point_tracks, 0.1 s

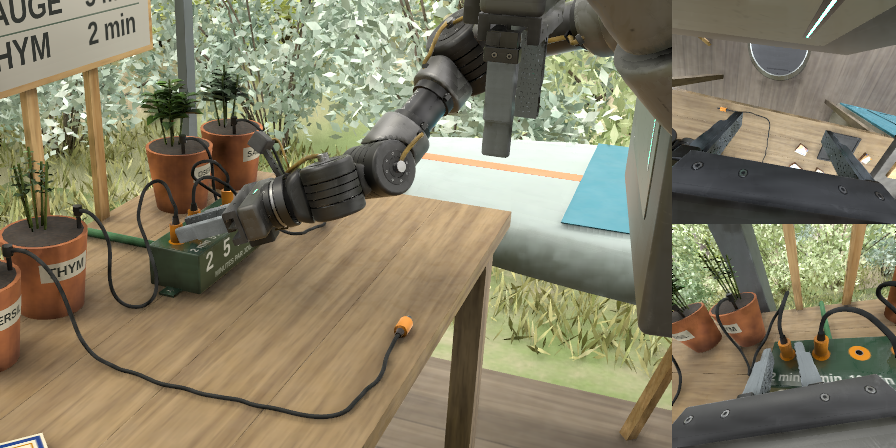R -197 5 1220, -93 25 27, 17 -38 91, 30. L 145 -85 734, -2 92 39, -37 35 -86, 110. Camera 562, 2 -92 -39
0: (270.2, 204.6, 1.187)
1: (183.9, 234.2, 1.197)
2: (195.5, 220.1, 1.243)
10: (527.3, -31.7, 0.688)
11: (494.4, 141.2, 0.679)
12: (527.3, 101.0, 0.790)

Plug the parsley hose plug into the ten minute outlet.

0: (288.0, 188.8, 1.183)
1: (205.9, 232.4, 1.183)
2: (212.1, 218.0, 1.230)
10: (528.1, -31.9, 0.688)
11: (495.1, 140.9, 0.679)
12: (527.8, 100.9, 0.790)
